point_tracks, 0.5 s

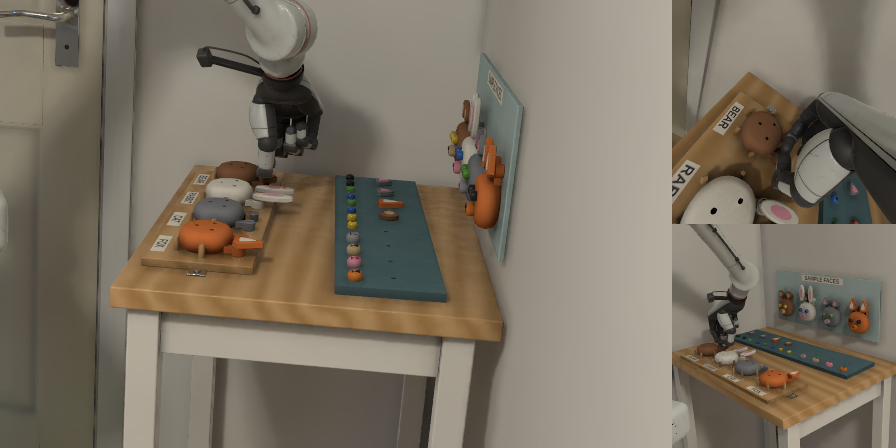R -112 -74 1815, -8 96 27, 6 -27 96, 0, tips 25 54 151, 27 77 153, 9 61 96, -14 57 86, -30 57 77. Base. Camera 460, 8 -96 -28
0: (270.8, 104.3, 1.782)
1: (265.1, 178.8, 1.805)
2: (266.6, 176.0, 1.825)
3: (0.025, 0.054, 0.151)
4: (0.027, 0.077, 0.153)
5: (0.009, 0.061, 0.096)
6: (-0.014, 0.057, 0.086)
7: (-0.030, 0.057, 0.077)
base: (0.000, 0.000, 0.000)

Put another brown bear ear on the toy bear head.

0: (306.3, 92.4, 1.740)
1: (299.8, 170.1, 1.755)
2: (301.6, 165.0, 1.790)
3: (0.024, 0.039, 0.154)
4: (0.024, 0.094, 0.156)
5: (0.008, 0.062, 0.106)
6: (-0.014, 0.057, 0.094)
7: (-0.030, 0.056, 0.083)
